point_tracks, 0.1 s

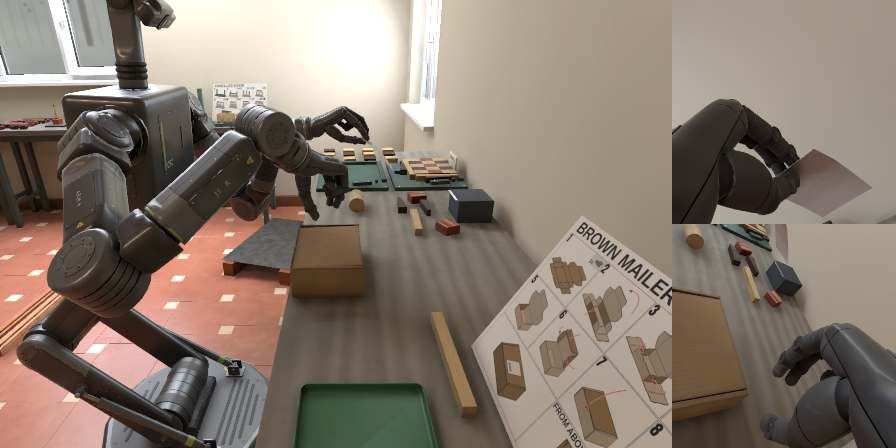R -23 -33 811, 15 84 52, 63 -49 60, 36, tips 15 21 124, 23 72 126, 6 72 125, -10 40 66, -22 39 59. L 71 -221 1079, 86 48 19, -52 79 33, 0, tips 15 -39 123, 24 -51 125, 6 -50 125, -10 -43 56, -22 -41 51. Base. Camera 1304, -2 -92 -39
0: (311.7, 147.5, 0.748)
1: (313.3, 212.7, 0.794)
2: (332.2, 199.2, 0.827)
3: (0.015, 0.021, 0.124)
4: (0.023, 0.072, 0.126)
5: (0.006, 0.072, 0.125)
6: (-0.010, 0.040, 0.066)
7: (-0.022, 0.039, 0.059)
10: (322.2, 111.5, 1.056)
11: (360.6, 139.8, 1.082)
12: (364.8, 133.1, 1.076)
13: (0.015, -0.039, 0.123)
14: (0.024, -0.051, 0.125)
15: (0.006, -0.050, 0.125)
16: (-0.010, -0.043, 0.056)
17: (-0.022, -0.041, 0.051)
base: (0.000, 0.000, 0.000)

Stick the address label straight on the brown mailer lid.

0: (312.4, 147.2, 0.749)
1: (314.1, 212.4, 0.794)
2: (333.0, 198.8, 0.828)
4: (0.024, 0.072, 0.126)
7: (-0.021, 0.039, 0.059)
10: (322.8, 111.7, 1.058)
11: (361.2, 139.9, 1.083)
12: (365.4, 133.2, 1.077)
13: (0.014, -0.049, 0.120)
14: (0.023, -0.047, 0.124)
15: (0.006, -0.046, 0.123)
16: (-0.010, -0.044, 0.056)
17: (-0.021, -0.041, 0.052)
base: (-0.004, -0.003, 0.001)
